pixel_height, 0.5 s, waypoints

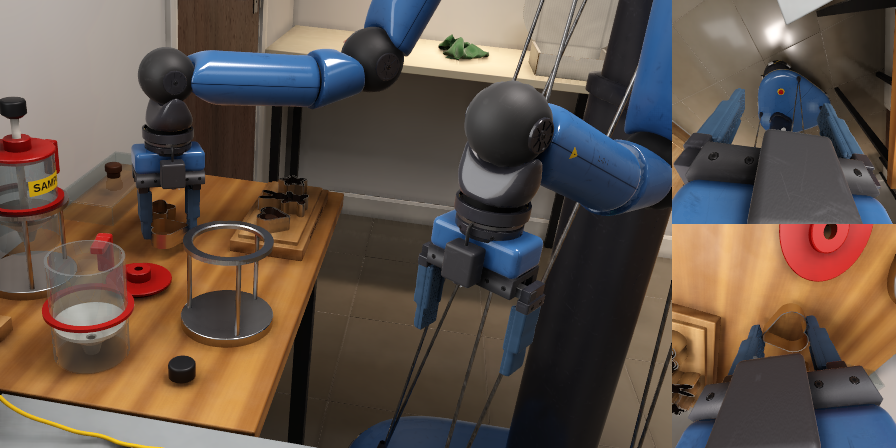R -208 467 943, -1 100 0, -93 -1 -37, 55. L 166 398 603, 0 100 0, -73 0 69, 94. Base. Camera 507, 3 42 90, 100 -8 0

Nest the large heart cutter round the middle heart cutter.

R226201078501536500494 L467335110 B500500500
